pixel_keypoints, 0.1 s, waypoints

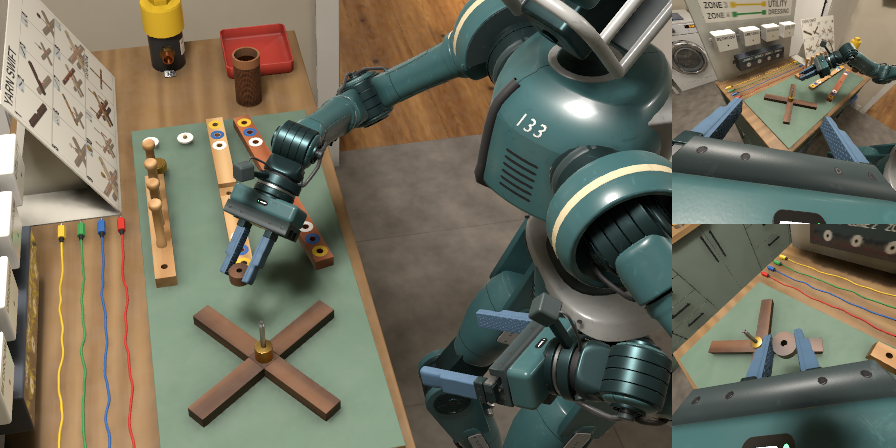R -144 70 1508, -41 91 -9, -86 -35 38, 29. L 141 140 1149, -76 -7 65, 60 -46 65, 110. Base. Camera 1221, 0 -73 -69

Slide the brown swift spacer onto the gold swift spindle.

R441479475428601473402589470 L718707500 B500500500
